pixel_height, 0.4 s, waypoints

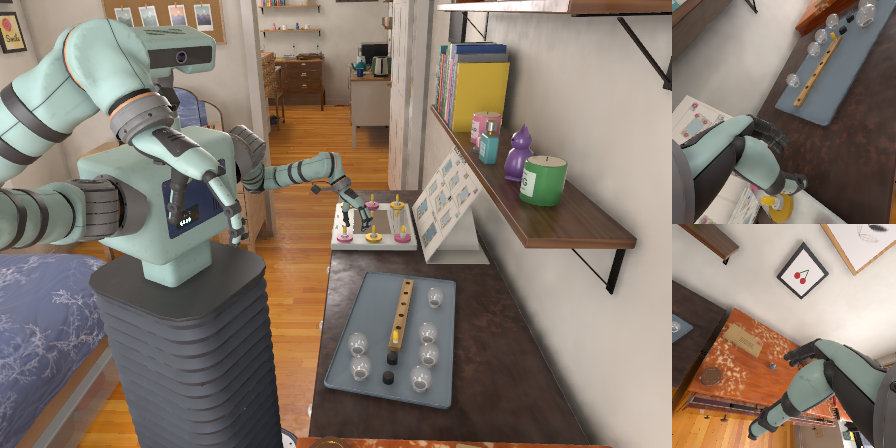R -155 219 463, 0 100 0, 88 0 -48, 81, tips 13 -10 103, 18 89 104, 3 90 105. L 47 598 1234, 3 100 -1, -84 3 54, 43, tips 13 -12 104, 18 -67 106, 3 -67 106. Base. Camera 713, -1 43 90, 100 2 0

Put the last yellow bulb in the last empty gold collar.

R205224493500500500500 L375250104500530501501t500501500i500500500m500500500 B500500500
